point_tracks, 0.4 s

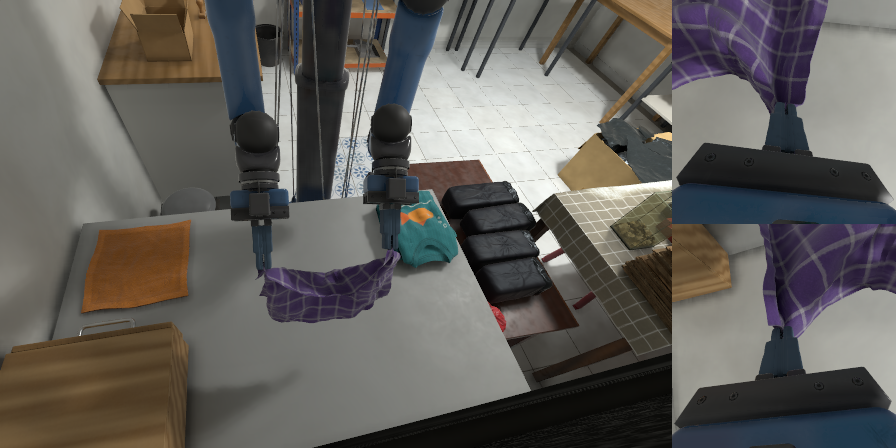R -124 65 575, 6 100 -2, 98 -5 16, 2. L 101 35 623, -1 100 -3, 99 2 11, 2. Base. Camera 900, 10 -58 -81
0: (259.1, 191.5, 0.577)
1: (256.3, 261.4, 0.573)
2: (269.5, 260.4, 0.577)
10: (389.4, 177.8, 0.627)
11: (394.6, 241.8, 0.624)
12: (383.0, 241.7, 0.622)
base: (0.000, 0.000, 0.000)

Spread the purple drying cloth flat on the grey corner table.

0: (259.0, 191.5, 0.577)
1: (255.7, 261.4, 0.573)
2: (269.9, 260.4, 0.577)
10: (389.3, 177.8, 0.627)
11: (394.8, 241.8, 0.624)
12: (382.7, 241.7, 0.622)
